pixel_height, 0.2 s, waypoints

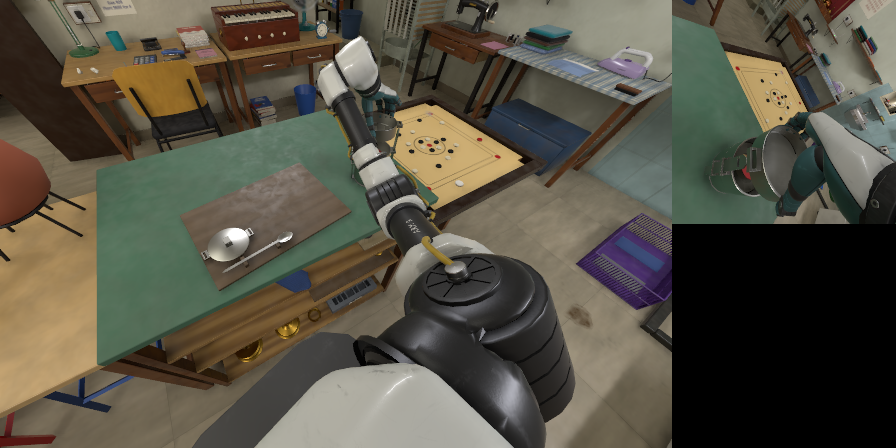R 128 385 676, 19 98 -5, 50 -5 86, 96, tips -6 -13 118, 23 103 121, 4 106 121, -14 103 119, -30 121 88. Base. Camera 586, 2 79 61, 100 -3 0

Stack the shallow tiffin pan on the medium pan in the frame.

R374125197500501499492t498510501i498490502m500494501r501489501l500500500 B500500500
